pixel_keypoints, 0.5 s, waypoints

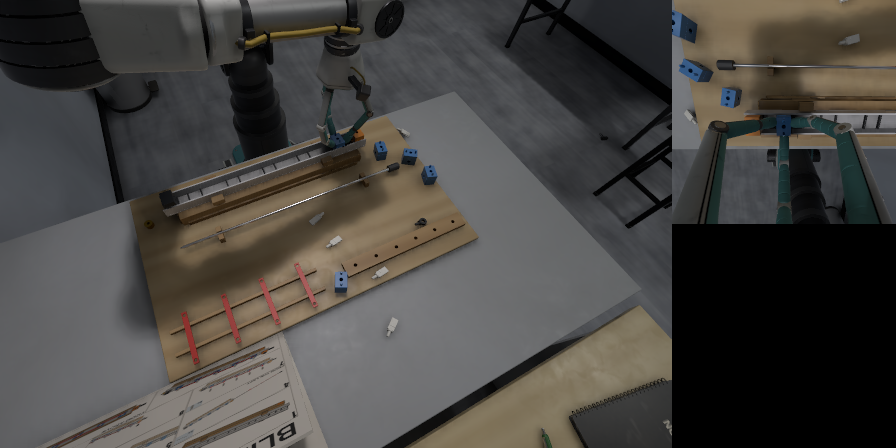R 2 -187 721, -4 52 85, -100 -7 0, 21, tips 0 -18 199, 14 9 199, -14 8 198. Base. Camera 607, 3 -49 -87

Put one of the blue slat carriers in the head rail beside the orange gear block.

R503300501511372501489369501t500494500i505502500m495503500 B500500500
